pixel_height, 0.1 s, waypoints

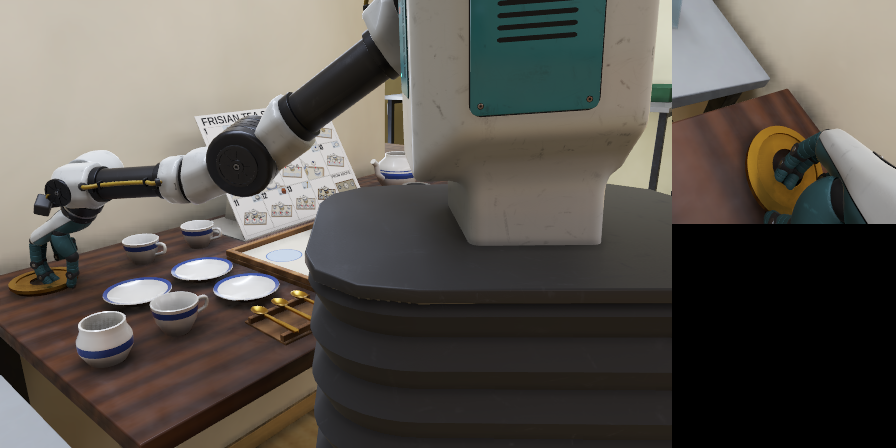R -507 382 928, 0 100 1, -95 0 31, 27, tips 14 24 124, 23 66 125, 7 65 125, -9 40 61, -20 39 55. Base. Camera 396, -1 30 96, 100 2 0

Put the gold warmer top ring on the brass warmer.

R058273025500500500486t504536486i498482494m499485493r499500497l500500498 B500500500
